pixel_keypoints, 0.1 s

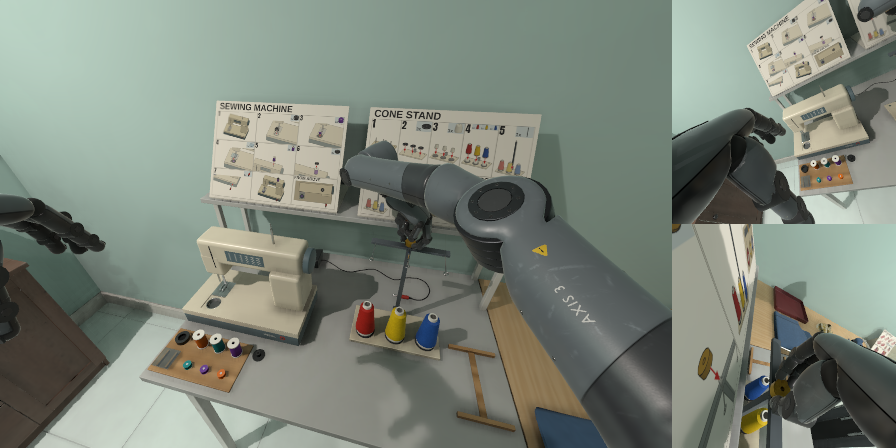R 191 40 669, 1 83 56, 77 35 -53, 19, tips 17 30 123, 25 66 124, 6 65 124, -13 42 56. L -315 61 287, 4 79 61, 13 60 -79, 96, tips 17 13 122, 29 -106 123, 6 -107 125, -18 -107 121. Base. Head -3 34. Camera 729, 0 -83 -56

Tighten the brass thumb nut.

R581460498569518493577524504t501506499i500497500m500497500r500501500 L125436498 B500500500
